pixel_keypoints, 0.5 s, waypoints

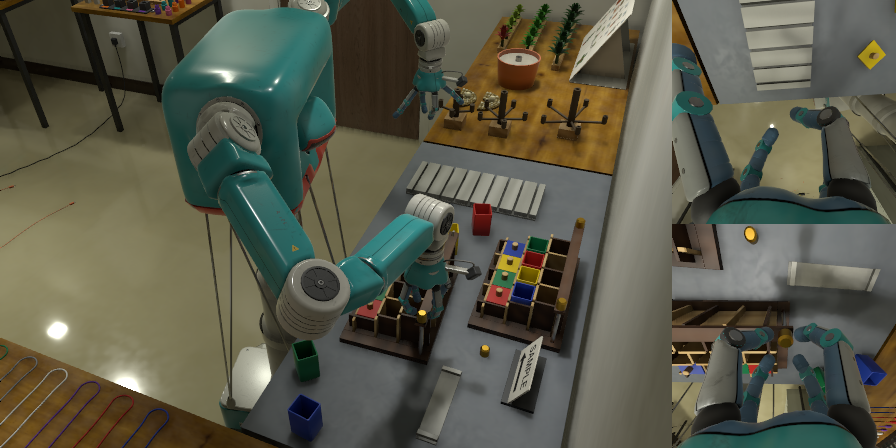R 172 158 1209, 5 80 60, -91 28 -31, 35, tips 0 -24 123, 24 0 123, 0 24 123, -24 0 123. L 247 -300 1662, 4 78 63, 28 59 -76, 23, tips 0 18 123, 96 0 108, 0 -18 123, -92 0 112. Base. Camera 1045, -5 -78 -62

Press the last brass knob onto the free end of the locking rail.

R628563515636627511608634519t500500500i501500500m500501500r499500500 L592270500592337502588328498i500500500m500500500r497500497 B500500500
